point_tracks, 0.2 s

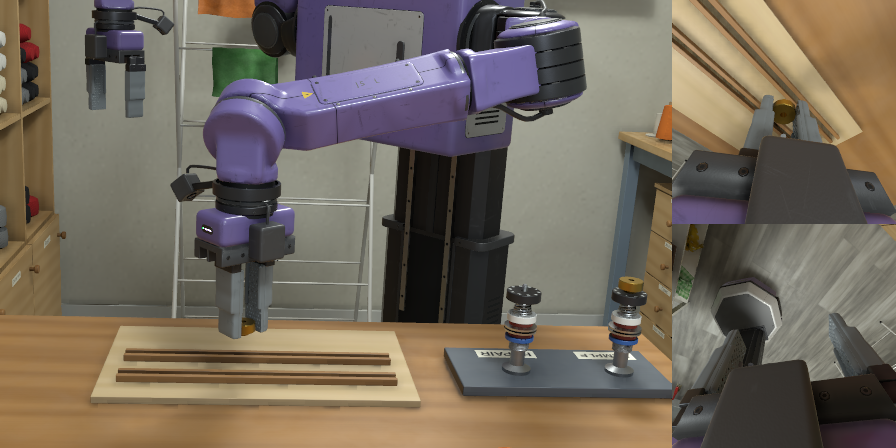R -360 -193 1489, -5 97 25, -73 -20 65, 94. L -98 103 968, -5 97 25, -73 13 -67, 24. Base. Camera 420, 5 -97 -25
0: (113.6, 30.0, 1.459)
1: (135.1, 109.3, 1.452)
2: (94.7, 100.9, 1.526)
10: (245.4, 210.4, 0.938)
11: (225.4, 324.5, 0.953)
12: (258.8, 316.1, 0.983)
base: (0.000, 0.000, 0.000)

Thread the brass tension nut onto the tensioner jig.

0: (114.4, 29.5, 1.459)
1: (135.7, 108.8, 1.452)
2: (95.3, 100.4, 1.525)
10: (304.0, 187.0, 0.941)
11: (287.6, 300.5, 0.958)
12: (310.6, 293.9, 0.983)
